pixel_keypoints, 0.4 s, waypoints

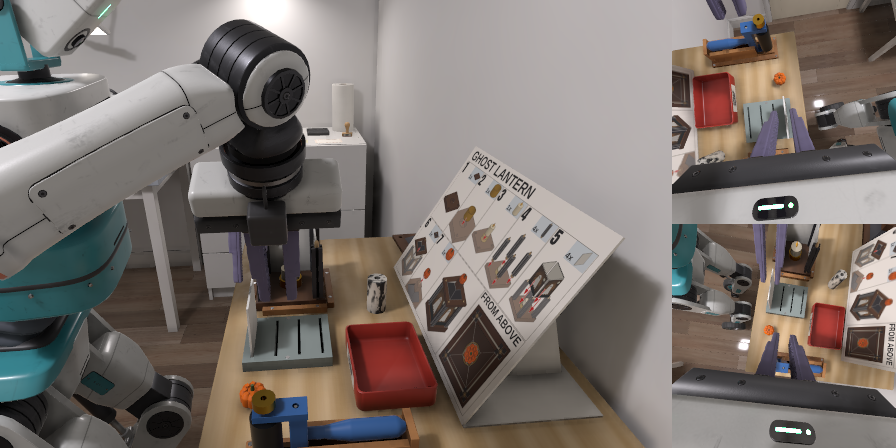R -66 71 504, -3 69 72, 100 -4 9, 18. L -130 75 667, 4 100 -1, -99 4 -10, 22. Camera 469, 0 -92 -40

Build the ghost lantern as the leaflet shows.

R434480503425593502458590502 L412499528401615526428613525
